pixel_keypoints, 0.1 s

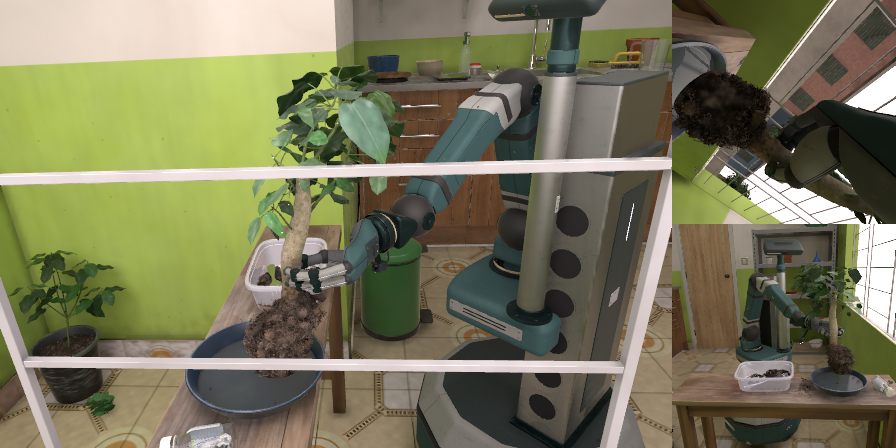R -62 69 688, -99 13 -5, 9 37 -92, 22, tips 16 29 124, 24 66 126, 6 65 125. Camera 509, -4 -92 -38

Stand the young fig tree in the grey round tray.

R536561506458570496458583516t502525491i498486496m500487495
